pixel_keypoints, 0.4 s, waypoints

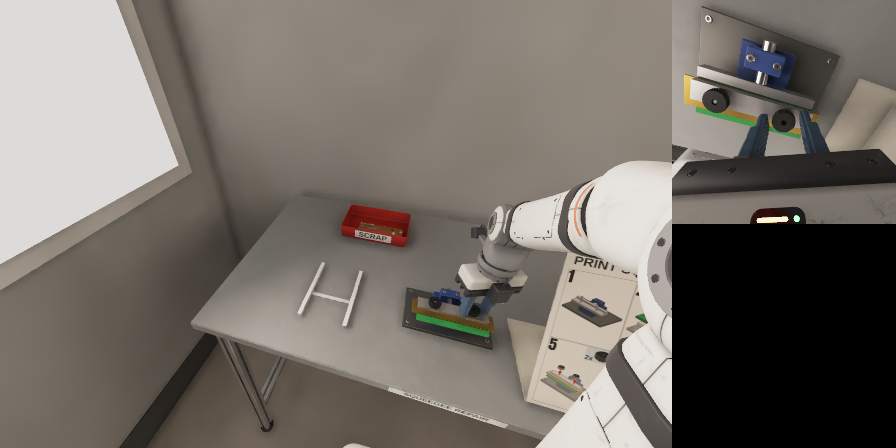R 302 184 585, 0 80 60, 100 -6 8, 37. Camera 590, 0 -80 -60

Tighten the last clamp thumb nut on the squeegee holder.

R656567501632632485641617515
